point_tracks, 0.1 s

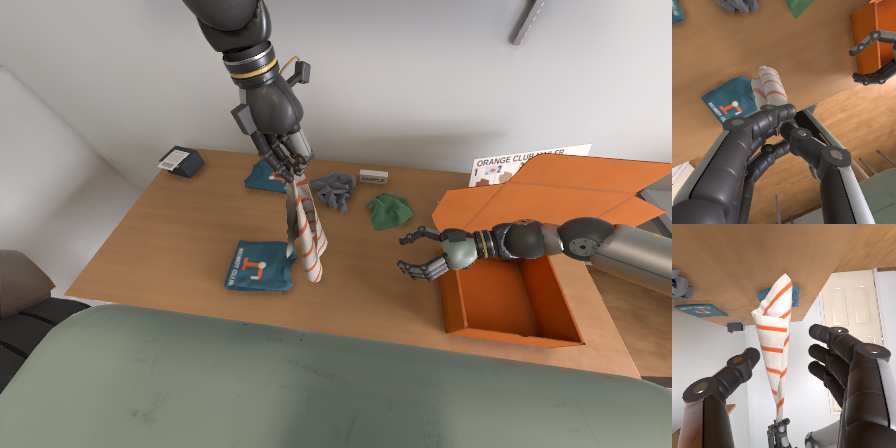R 173 73 550, -86 19 47, -11 83 -54, 52, tips 0 -35 145, 23 35 147, 0 34 147, -23 34 147. L -72 -102 398, 17 55 82, 81 39 -43, 0, tips 0 5 145, 23 3 144, 0 -11 150, -23 3 145. Base. Head 7 57. Camera 1565, 0 -54 -84
0: (460.5, 245.9, 0.493)
1: (404.6, 239.9, 0.569)
2: (406.3, 266.5, 0.530)
3: (0.000, -0.035, 0.145)
4: (0.023, 0.035, 0.147)
5: (0.000, 0.034, 0.147)
6: (-0.023, 0.034, 0.147)
10: (265.9, 97.7, 0.300)
11: (298.5, 167.3, 0.394)
12: (290.3, 164.1, 0.403)
13: (0.000, 0.005, 0.145)
14: (0.023, 0.003, 0.144)
15: (0.000, -0.011, 0.150)
16: (-0.023, 0.003, 0.145)
base: (0.000, 0.000, 0.000)
head: (0.129, 0.999)

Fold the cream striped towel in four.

0: (460.6, 245.9, 0.493)
1: (404.7, 239.9, 0.569)
2: (406.4, 266.6, 0.530)
3: (0.000, -0.036, 0.145)
5: (0.000, 0.035, 0.147)
6: (-0.023, 0.035, 0.147)
10: (268.2, 97.0, 0.298)
11: (299.8, 166.6, 0.393)
12: (290.7, 164.1, 0.401)
13: (0.000, -0.005, 0.140)
14: (0.023, 0.002, 0.144)
15: (0.000, 0.004, 0.144)
head: (0.130, 0.998)
